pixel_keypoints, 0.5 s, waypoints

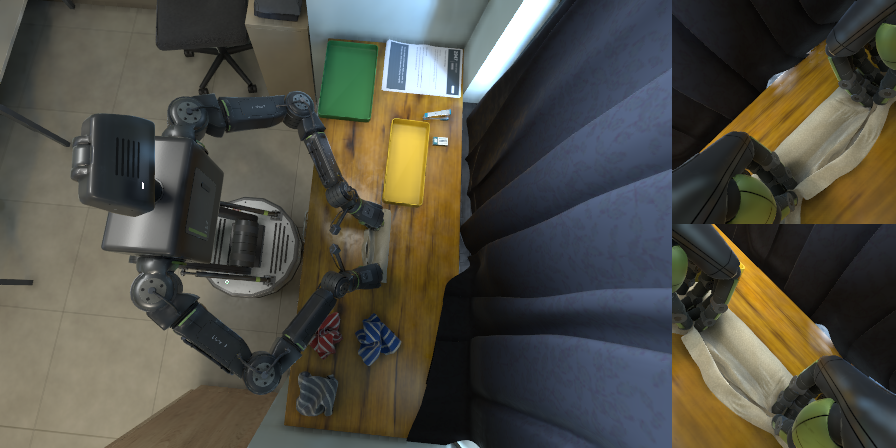R 112 160 1140, 8 14 99, 97 -22 -5, 0, tips 15 44 122, 20 56 125, 4 53 124, -13 49 121, -28 51 110. L 120 6 1169, 9 25 96, -94 -29 16, 0, tips 16 -42 123, 22 -56 126, 4 -53 124, -13 -49 122, -27 -50 109. Base. Camera 1922, 0 -20 -98

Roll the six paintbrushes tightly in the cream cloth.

R534568505527571504536568505t503515494i499487495m500496498r500501500l500501500 L536488504530500504536502505t502483493i499513495m500503499r500498500l500500500 B500500500
